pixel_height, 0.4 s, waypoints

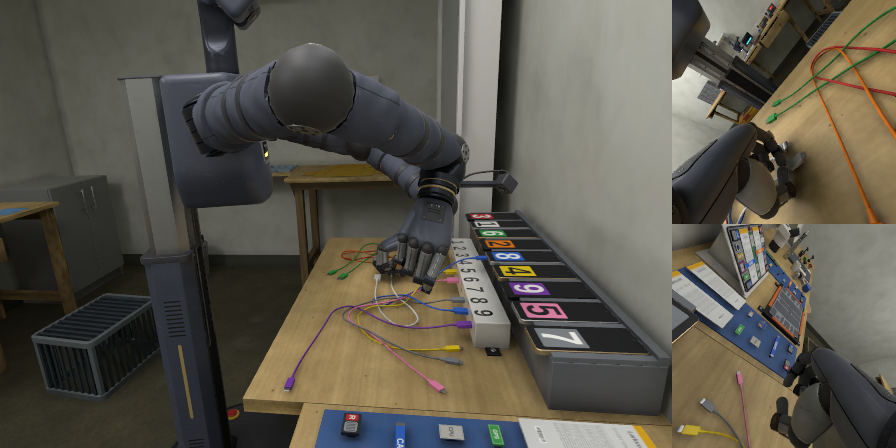R 125 285 606, -19 98 5, -28 0 -96, 6, tips 17 32 106, 18 62 108, 6 44 74, -10 40 66, -21 39 59. L 115 431 984, -13 98 -18, 98 10 -17, 0, tips 19 -40 102, 20 -55 103, 6 -43 72, -10 -40 64, -21 -39 58. Base. Camera 432, -1 28 96, 100 5 0

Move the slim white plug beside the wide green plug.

R424287148500499499499t500499500i500500500m500500499r500501499l500500499 L390278000500500499504t499506504i498495505m500500502r500500502l500500502 B500500500
